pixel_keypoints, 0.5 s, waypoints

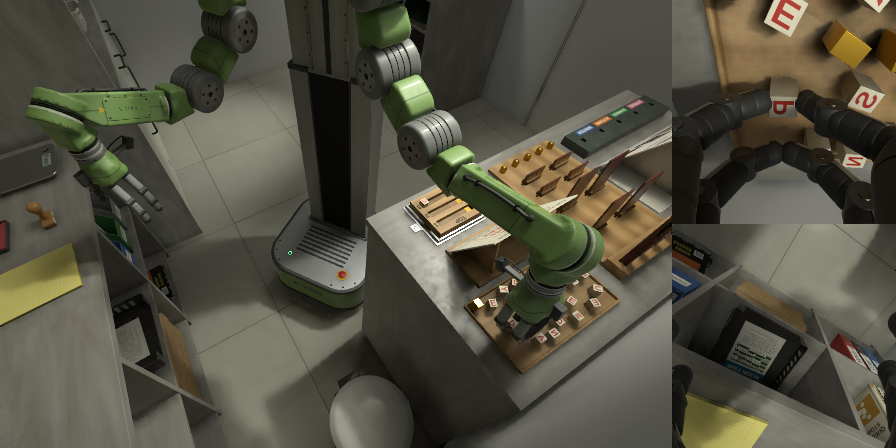R -498 -53 832, 4 60 80, 89 34 -30, 126, tips 18 -74 147, 18 74 147, -18 74 147, -18 -74 147. L 368 207 693, 11 70 71, 88 -41 26, 13, tips 18 14 146, 18 -15 146, -18 -7 143, -18 5 143. Base. Camera 736, -4 -60 -80

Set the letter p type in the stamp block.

R265411500273451500316481500 L725540409707595422700604424t500494498i500509497m500501501r500500500 B500500500
